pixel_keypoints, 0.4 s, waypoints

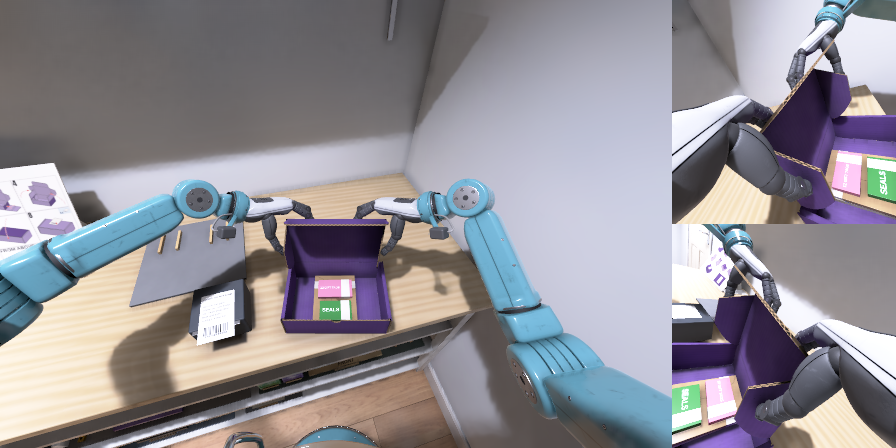R 79 31 575, -40 71 58, -69 -65 32, 73, tips 14 3 124, 21 90 126, 4 90 125. L -90 30 575, 40 72 57, -70 64 -32, 73, tips 14 -3 124, 21 -91 126, 4 -90 125. Base. Head 0 46. Camera 1428, 0 -70 -72

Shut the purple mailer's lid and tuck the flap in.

R569489459548557496522516467t502503501i500499500m500499500 L428489458448557496475517467t503497500m500500500 B500500500
